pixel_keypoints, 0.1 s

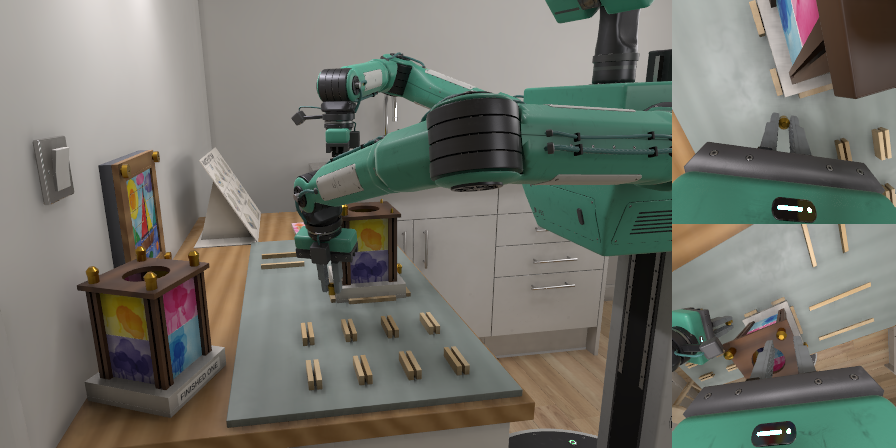R 9 -91 1088, 2 97 25, 9 -25 96, 29. L -8 122 974, 10 88 46, 94 6 -32, 16. Base. Camera 1225, -3 -97 -25

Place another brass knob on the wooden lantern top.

R517346507517430507516425507 L506489466516572472507571466 B500500500
